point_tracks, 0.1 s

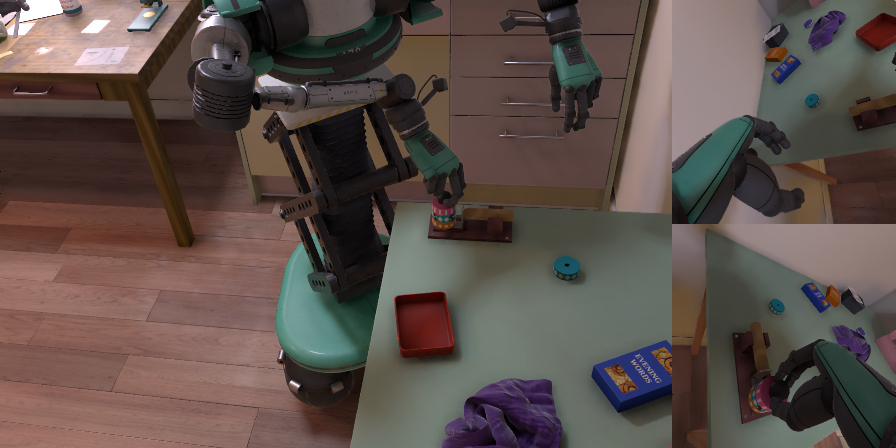R 206 -57 1389, 11 74 67, 65 46 -61, 18, tips 16 31 124, 24 65 125, 6 64 125, -10 43 56, -22 42 51. L 435 -207 1376, 12 74 67, -19 -64 74, 54, tips 15 -12 124, 24 -81 126, 6 -81 125, -10 -41 66, -21 -39 60. Base. Camera 993, -10 -74 -67
0: (441.7, 142.5, 1.309)
1: (434.9, 188.9, 1.401)
2: (449.6, 197.5, 1.378)
3: (0.016, 0.031, 0.124)
4: (0.024, 0.065, 0.125)
5: (0.006, 0.064, 0.125)
6: (-0.010, 0.043, 0.056)
7: (-0.022, 0.042, 0.051)
10: (569.6, 58.5, 1.296)
11: (555.1, 104.4, 1.403)
12: (571.6, 124.9, 1.348)
13: (0.015, -0.012, 0.124)
14: (0.024, -0.081, 0.126)
15: (0.006, -0.081, 0.125)
16: (-0.010, -0.041, 0.066)
17: (-0.021, -0.039, 0.060)
base: (0.000, 0.000, 0.000)

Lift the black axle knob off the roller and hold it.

0: (440.7, 143.1, 1.311)
1: (435.4, 192.5, 1.395)
2: (447.1, 194.9, 1.386)
3: (0.017, 0.050, 0.117)
4: (0.023, 0.054, 0.122)
5: (0.006, 0.055, 0.121)
6: (-0.011, 0.043, 0.056)
7: (-0.021, 0.041, 0.052)
10: (569.7, 58.6, 1.296)
11: (555.2, 104.4, 1.403)
12: (571.7, 124.9, 1.348)
16: (-0.009, -0.041, 0.066)
